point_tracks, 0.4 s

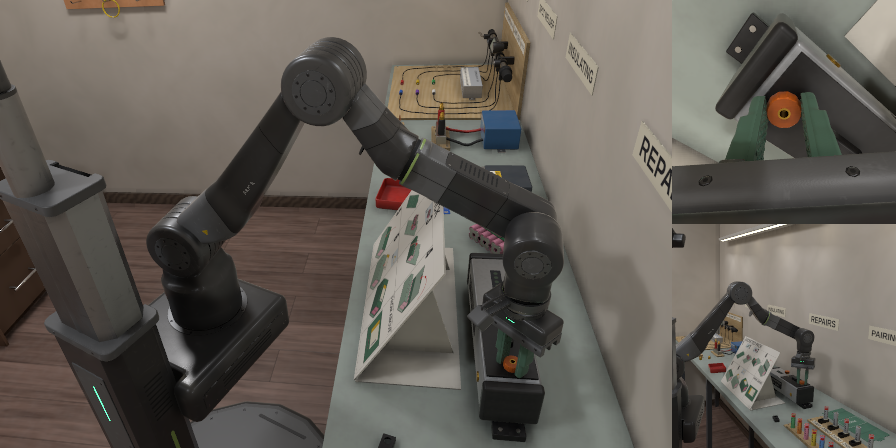R 281 219 844, 6 83 56, -59 -42 69, 26. Base. Camera 787, -6 -83 -56
0: (521.6, 305.1, 0.777)
1: (523.4, 369.7, 0.829)
2: (499.8, 352.4, 0.860)
base: (0.000, 0.000, 0.000)

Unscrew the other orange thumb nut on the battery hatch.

0: (521.7, 305.4, 0.778)
1: (517.3, 364.2, 0.839)
2: (505.4, 358.1, 0.851)
